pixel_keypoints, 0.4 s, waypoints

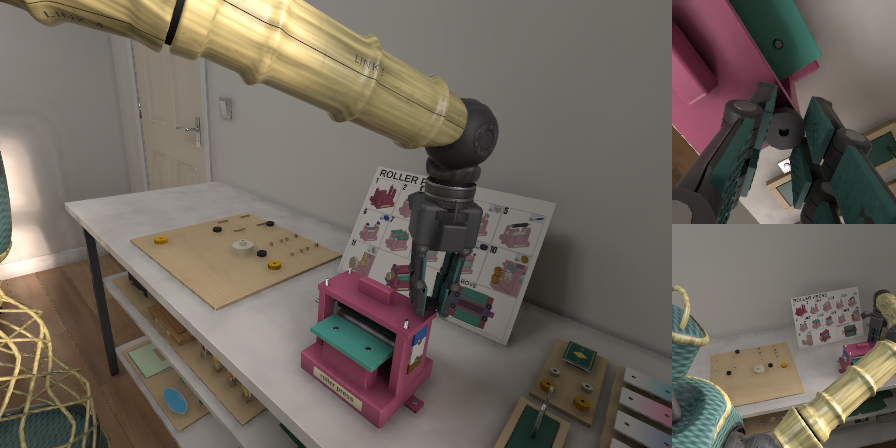R 137 106 517, -7 93 35, 100 7 1, 22. Base. Camera 442, 7 -93 -35

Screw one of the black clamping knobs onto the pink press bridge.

R606494501575597534610621465 B500500500
